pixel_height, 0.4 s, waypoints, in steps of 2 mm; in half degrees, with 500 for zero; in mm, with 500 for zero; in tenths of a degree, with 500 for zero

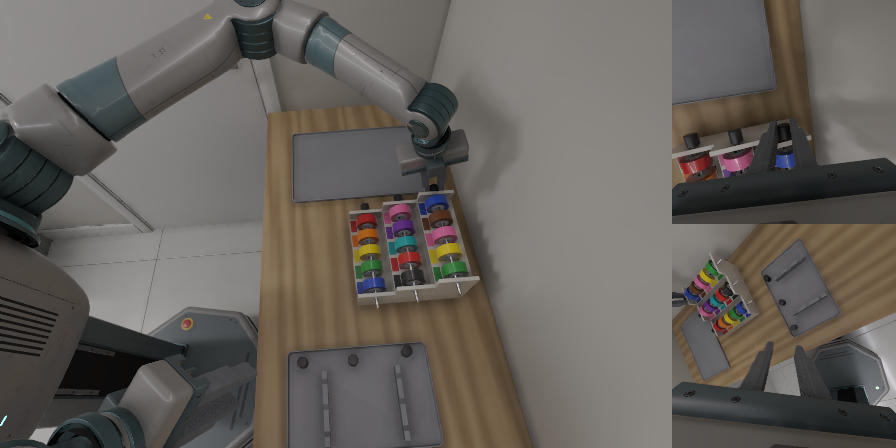R -148 474 15, 29 91 30, -51 41 -76, 36. L 207 638 440, 25 96 8, 96 -26 7, 20. Base. Camera 1556, -3 88 48, 100 3 0

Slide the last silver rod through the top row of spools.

R256376520482498498500 L432182461496500504514 B500500500
